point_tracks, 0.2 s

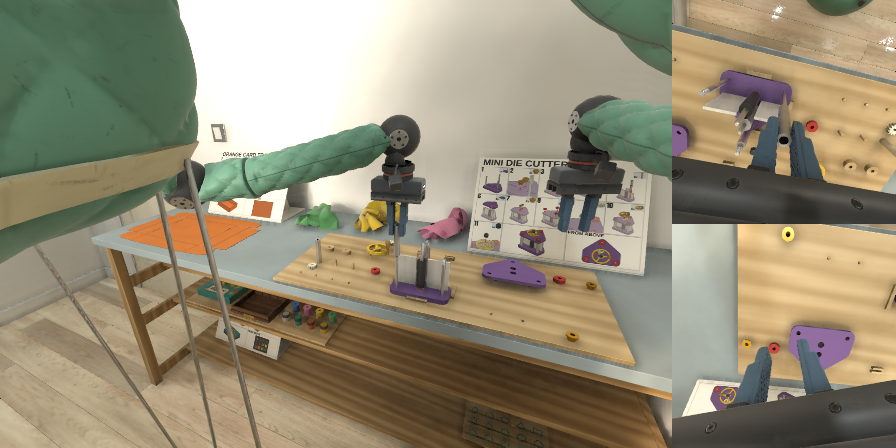R 494 3 665, 5 93 36, -99 1 13, 30. L 141 14 738, 5 93 36, -89 -11 44, 14. Base. Camera 458, -5 -93 -36
0: (585.9, 167.0, 0.622)
1: (585.7, 224.4, 0.662)
2: (559.8, 224.6, 0.668)
10: (397.0, 177.7, 0.695)
11: (389.1, 228.0, 0.745)
12: (403.4, 229.8, 0.730)
base: (0.000, 0.000, 0.000)

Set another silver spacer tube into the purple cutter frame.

0: (585.8, 167.1, 0.623)
1: (585.6, 224.5, 0.662)
2: (559.8, 224.6, 0.668)
10: (396.8, 192.7, 0.707)
11: (392.0, 241.5, 0.754)
12: (400.3, 242.7, 0.746)
